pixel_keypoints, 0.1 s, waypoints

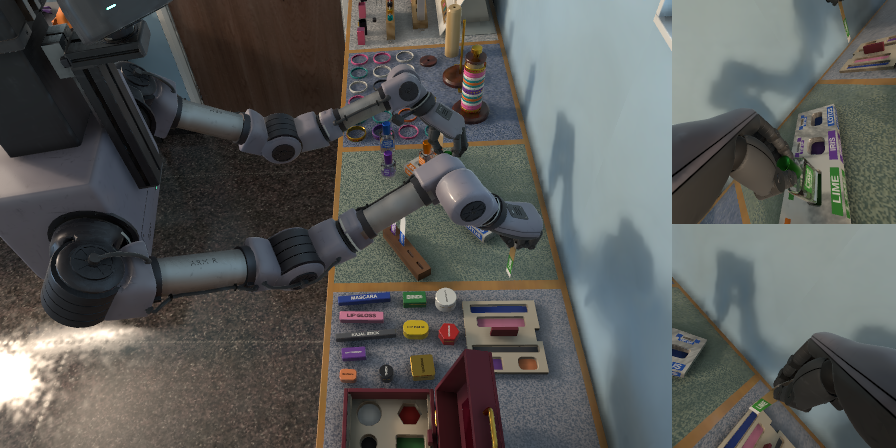R 347 34 1052, 20 61 77, 96 -29 -1, 0, tips 15 42 124, 21 53 125, 5 53 124, -12 43 55, -28 40 51. L 282 -173 1356, 19 66 73, -89 -21 41, 14, tips 14 -31 124, 22 -59 126, 5 -59 125, -11 -53 122, -30 -54 110. Base. Camera 1083, -11 -63 -77

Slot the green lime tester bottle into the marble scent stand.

R679467500669527500681522500t502513495i499492497m500494498r500500500l500499501 L608343505605398502613400507t505477492i499516494m500507498r500500500l500500500 B500500500
